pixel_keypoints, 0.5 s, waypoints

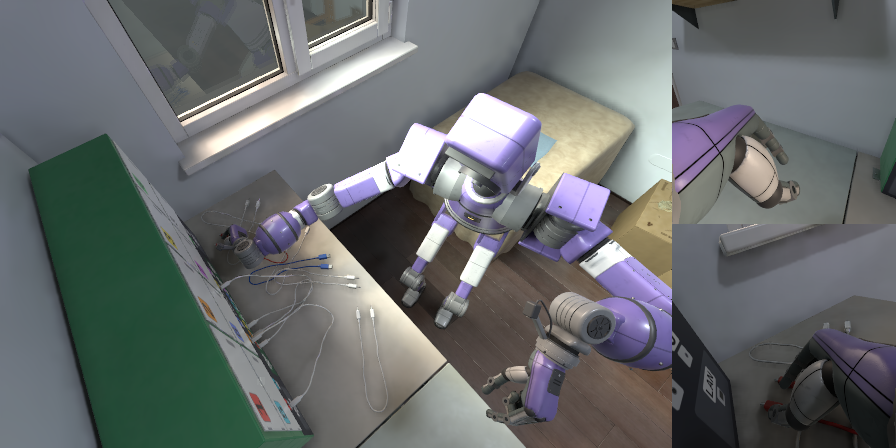R -407 63 1150, -71 33 62, 8 -84 54, 12, tips 15 28 125, 15 66 126, 6 43 74, -10 41 66. L 290 332 600, -54 53 65, 11 -73 68, 13, tips 15 -27 124, 15 -67 125, 6 -44 74, -10 -40 66. Base. Camera 1006, -7 -54 -84

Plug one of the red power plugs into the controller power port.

R402514518384533520386525515t500500500i500500500m500500500r500500500 L715744500651746503655780497t500501500i500500500m500500500r500500501 B500500500
